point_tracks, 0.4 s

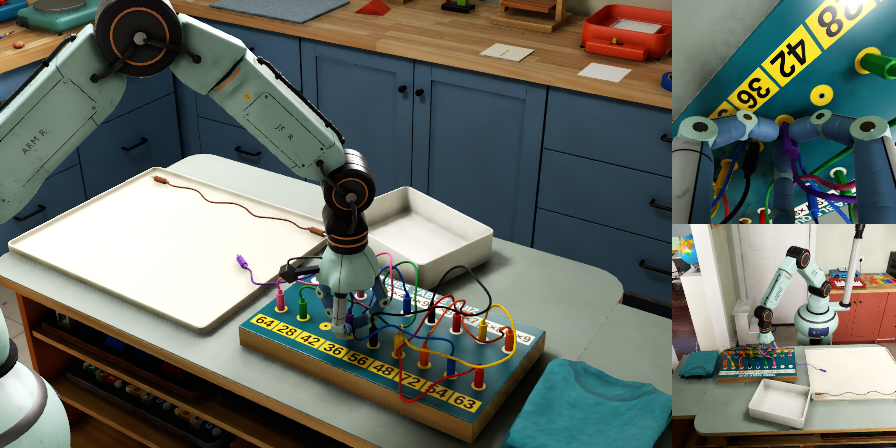R 20 159 1378, 2 87 50, 28 -48 83, 12, tips 0 -14 133, 12 6 132, -12 6 132. Base. Camera 1669, -2 -87 -49
0: (346.8, 260.5, 1.318)
1: (345.0, 332.8, 1.365)
2: (350.6, 320.9, 1.391)
3: (0.000, -0.014, 0.133)
4: (0.012, 0.006, 0.132)
5: (-0.012, 0.006, 0.132)
base: (0.000, 0.000, 0.000)

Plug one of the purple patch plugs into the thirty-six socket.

0: (347.4, 261.0, 1.320)
1: (345.5, 333.2, 1.367)
2: (351.0, 321.4, 1.393)
3: (0.000, -0.017, 0.133)
4: (0.009, 0.009, 0.131)
5: (-0.008, 0.009, 0.131)
